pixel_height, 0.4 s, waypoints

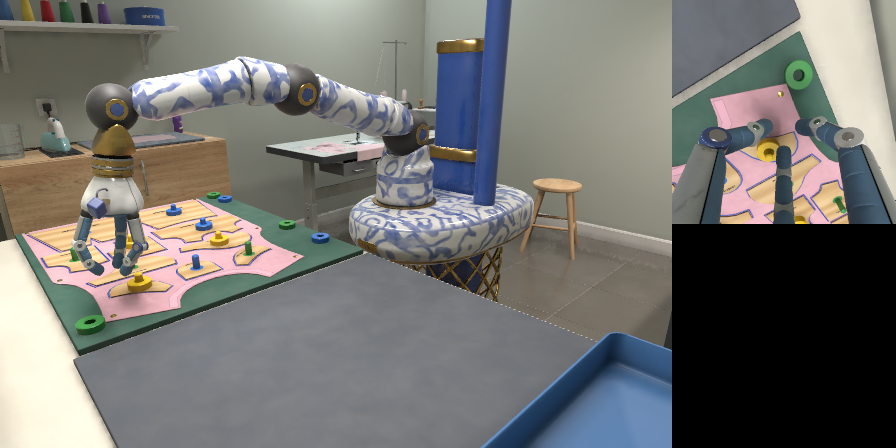R -375 293 699, -13 99 -9, -94 -9 33, 29, tips 0 -22 147, 20 11 146, -20 11 147. Base. Camera 386, -1 32 95, 100 3 0

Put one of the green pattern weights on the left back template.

R098289072490499511487t500507497i491495497m509495496 B500500500
